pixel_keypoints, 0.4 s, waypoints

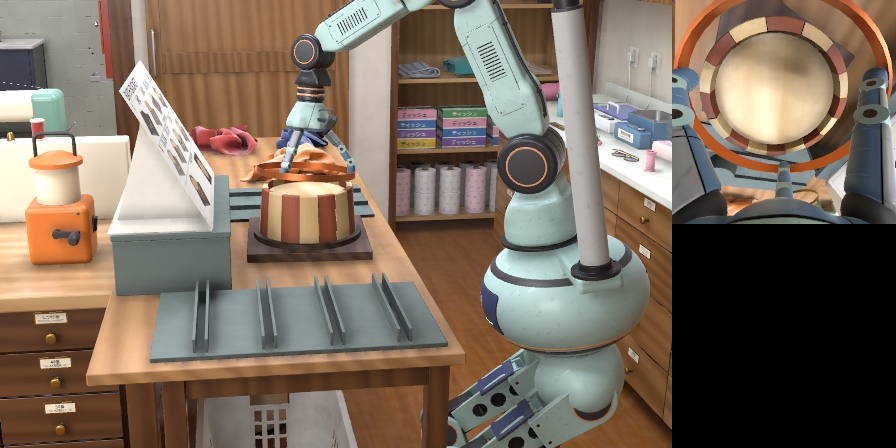R -65 -114 1928, -7 98 19, -100 -6 -4, 142, tips 0 -96 136, 82 47 142, -82 48 141. Base. Camera 633, 0 -95 -30

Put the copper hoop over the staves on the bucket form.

R473343501t500485489i514508477m486509477 B500500500
